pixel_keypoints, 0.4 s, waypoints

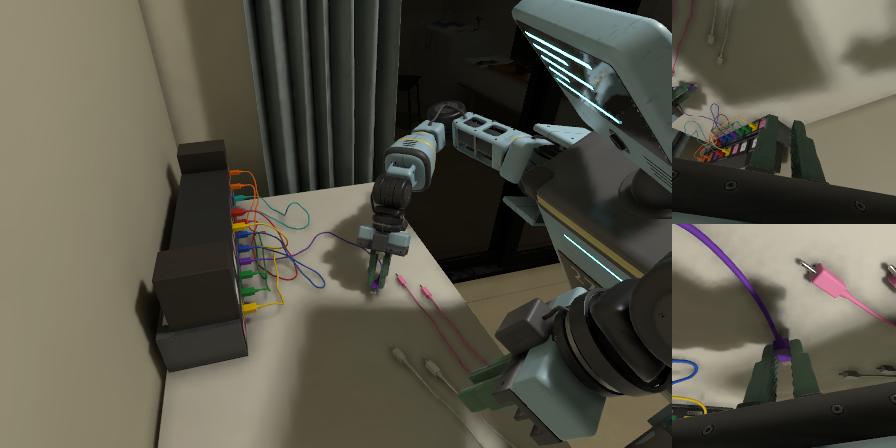R 92 132 911, -16 98 11, 93 19 -32, 15. L 135 155 375, -37 54 76, -63 45 -63, 14. Base. Camera 1433, -2 -83 -56

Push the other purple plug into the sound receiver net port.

R524460512506530518515536516 L750687499635764500650725500 B500500500
